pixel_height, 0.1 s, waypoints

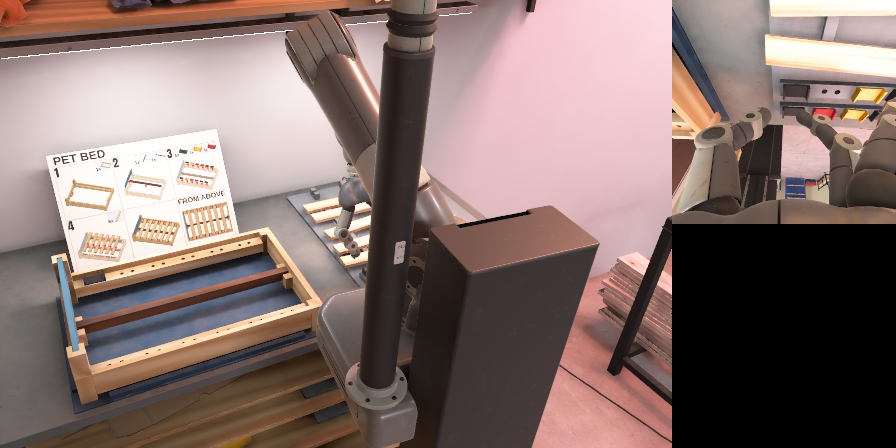R 98 816 1171, 12 95 -29, 90 1 43, 33, tips 0 -30 176, 30 125 157, 0 27 178, -30 125 157. Base. Camera 919, 2 54 84, 100 -3 0

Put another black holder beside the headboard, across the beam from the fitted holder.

R375250087499498498501t500499500i500499501m500500500r500500500 B500500499
